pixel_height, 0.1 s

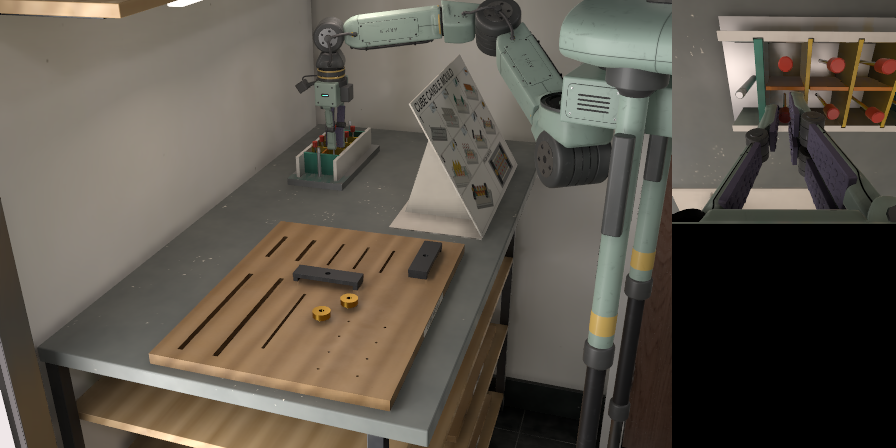R -25 598 1754, 0 100 1, 35 -1 94, 9. Base. Camera 690, -1 42 91, 100 3 0

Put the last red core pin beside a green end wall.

R333140091500500500510 B500500500
